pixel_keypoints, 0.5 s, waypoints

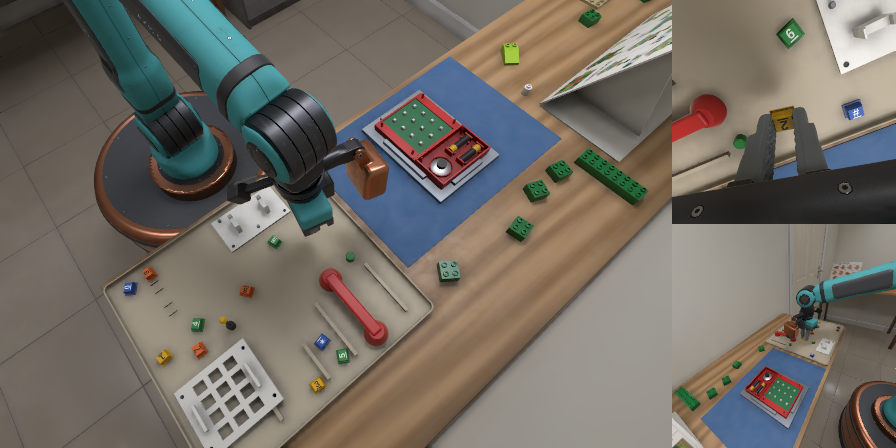R -46 -4 637, 2 42 91, -45 -81 39, 17. Camera 646, -3 -42 -91

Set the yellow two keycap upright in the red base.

R543345560537420555539407544
